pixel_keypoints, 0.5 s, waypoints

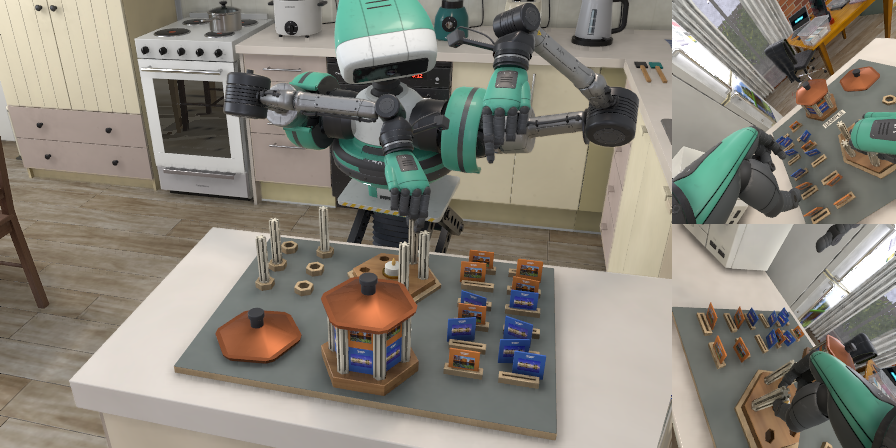R 150 -2 1261, 1 91 42, 26 40 -88, 5, tips 15 34 123, 17 63 125, 7 45 63, -10 43 56, -22 41 51. L 275 -132 1142, 5 88 47, 32 -46 83, 29, tips 15 -16 124, 15 -77 126, 6 -43 74, -10 -40 66, -22 -39 60. Base. Camera 718, -3 -88 -47

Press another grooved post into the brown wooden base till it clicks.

R563377491557461497564473487t500488500i498510499m500498504r500499504l500500501 L659286500658378502653395498t500500500i500500500m500500499r500499500l500500500 B500499500
